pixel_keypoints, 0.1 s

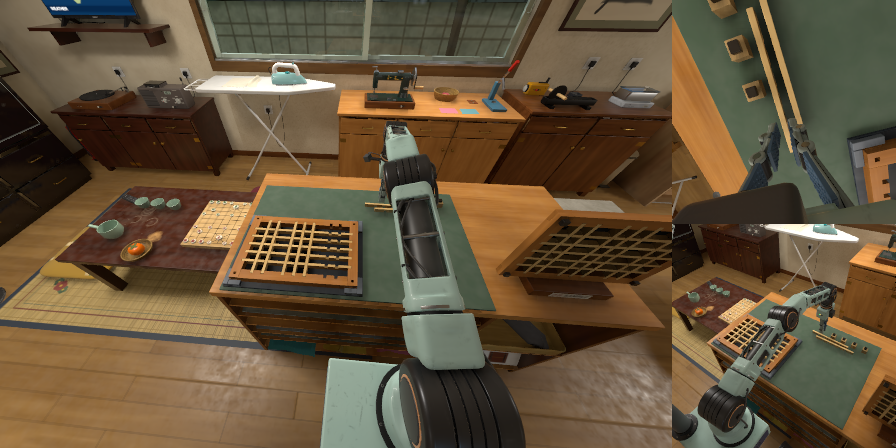R 194 -118 945, 1 65 76, -11 76 -64, 16. Base. Head 5 48. Camera 695, 0 -67 -74

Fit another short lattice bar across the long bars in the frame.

R549423505545454505545462505 E500500
